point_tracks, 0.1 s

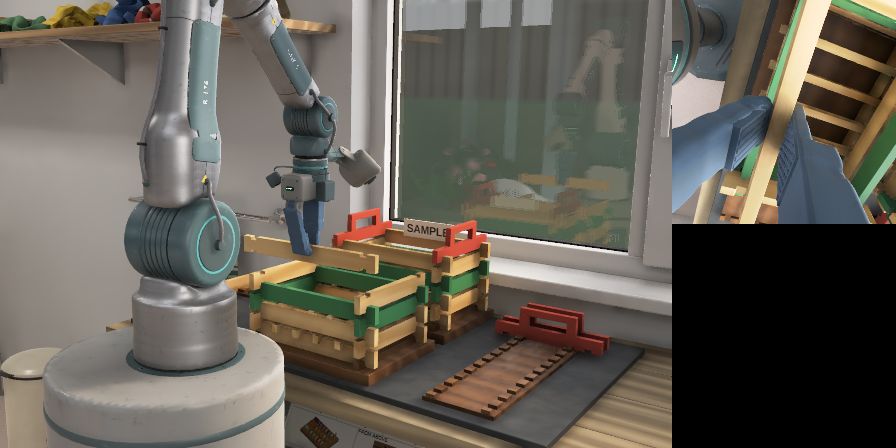R -49 51 1366, -2 98 20, 56 -16 81, 11. Base. Camera 526, 1 -98 -18
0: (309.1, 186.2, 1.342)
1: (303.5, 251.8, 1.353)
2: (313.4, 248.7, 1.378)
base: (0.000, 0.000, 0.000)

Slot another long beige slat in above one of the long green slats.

0: (311.7, 194.9, 1.336)
1: (307.8, 260.2, 1.352)
2: (314.6, 258.2, 1.367)
